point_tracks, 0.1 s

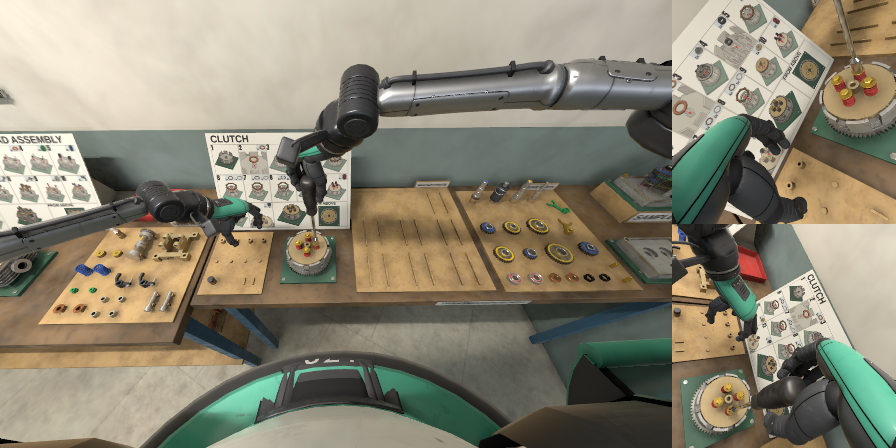R -54 -69 463, 2 63 78, -73 -52 44, 41, tips 15 19 125, 21 75 126, 4 75 126, -13 75 121, -28 78 109. L -239 23 597, 0 64 77, -56 64 -53, 60, tips 15 -9 124, 23 -84 126, 6 -84 125, -10 -41 66, -21 -39 59. Base. Head -3 51. Camera 595, 0 -62 -78
0: (300.3, 135.2, 0.369)
1: (319.1, 196.4, 0.449)
2: (299.0, 182.9, 0.476)
3: (0.015, 0.019, 0.125)
4: (0.021, 0.075, 0.126)
5: (0.004, 0.075, 0.126)
6: (-0.013, 0.075, 0.121)
7: (-0.028, 0.078, 0.109)
10: (228.7, 199.4, 0.504)
11: (233.5, 242.0, 0.576)
12: (256.6, 222.1, 0.618)
13: (0.015, -0.009, 0.124)
14: (0.023, -0.084, 0.126)
15: (0.006, -0.084, 0.125)
16: (-0.010, -0.041, 0.066)
17: (-0.021, -0.039, 0.059)
base: (0.000, 0.000, 0.000)
head: (-0.051, 0.888)

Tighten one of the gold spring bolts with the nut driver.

0: (301.5, 135.0, 0.370)
1: (320.7, 193.4, 0.455)
2: (297.2, 184.9, 0.472)
3: (0.015, 0.022, 0.124)
4: (0.021, 0.071, 0.125)
5: (0.004, 0.071, 0.126)
6: (-0.013, 0.072, 0.121)
7: (-0.028, 0.075, 0.109)
10: (228.7, 199.5, 0.505)
11: (233.5, 242.1, 0.576)
12: (256.6, 222.2, 0.618)
16: (-0.010, -0.040, 0.066)
head: (-0.053, 0.886)
